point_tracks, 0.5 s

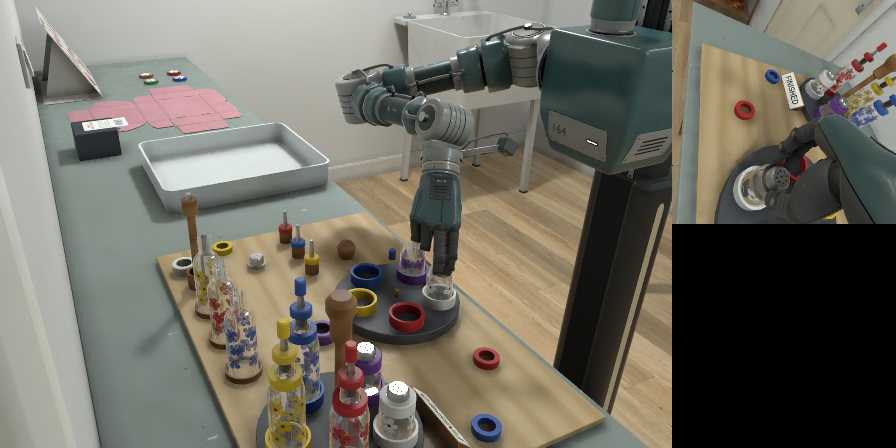R 172 59 984, 0 88 47, -16 46 -87, 29, tips 14 24 125, 24 67 126, 7 68 125, -10 43 56, -22 42 51. Base. Camera 621, 0 -88 -47
0: (448.3, 192.1, 0.928)
1: (441.9, 252.1, 1.006)
2: (441.5, 267.7, 0.963)
3: (0.014, 0.024, 0.125)
4: (0.024, 0.067, 0.126)
5: (0.007, 0.068, 0.125)
6: (-0.010, 0.043, 0.056)
7: (-0.022, 0.042, 0.051)
base: (0.000, 0.000, 0.000)

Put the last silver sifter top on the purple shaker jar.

0: (447.1, 180.7, 0.921)
1: (440.8, 239.8, 1.005)
2: (440.2, 259.8, 0.949)
3: (0.015, 0.017, 0.125)
4: (0.024, 0.077, 0.126)
5: (0.007, 0.077, 0.125)
6: (-0.010, 0.041, 0.063)
7: (-0.021, 0.039, 0.058)
